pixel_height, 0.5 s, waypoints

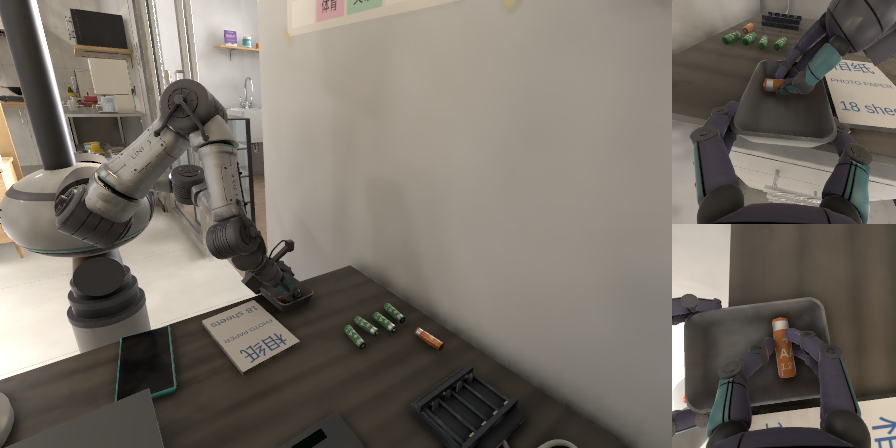R -75 361 547, 48 81 34, 63 -4 -78, 10, tips 0 -12 97, 8 7 97, -8 10 97. L -114 364 588, 67 32 -67, -71 0 -71, 67, tips 0 39 97, 8 -40 97, -8 -37 97. Camera 381, 1 37 93, 100 -4 0

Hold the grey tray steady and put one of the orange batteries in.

R289293020500500500513t500495499i500508500m500507500 L272281018500500500485t500491501i500511501m500509501
